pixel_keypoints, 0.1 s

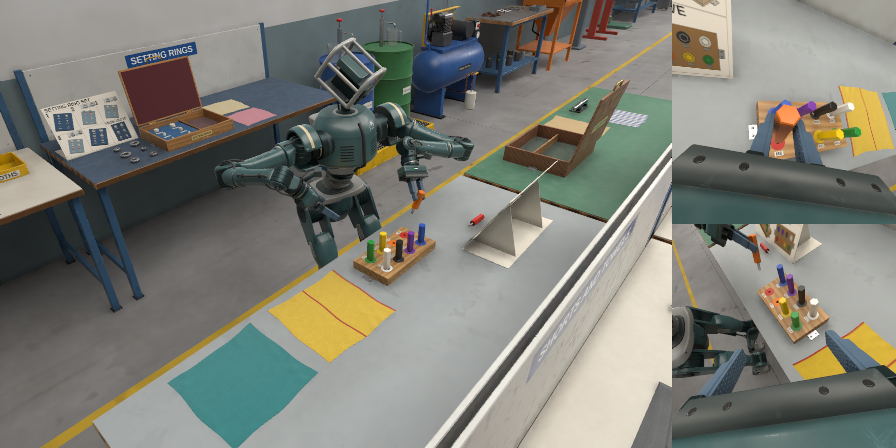R -26 -53 1536, 67 42 62, 40 51 -77, 110. L 313 -102 1751, 20 96 -20, -86 7 -51, 27. Base. Camera 1889, -3 -84 -54

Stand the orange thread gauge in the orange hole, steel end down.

R466450500 L567420499571465499577464490 B500500500
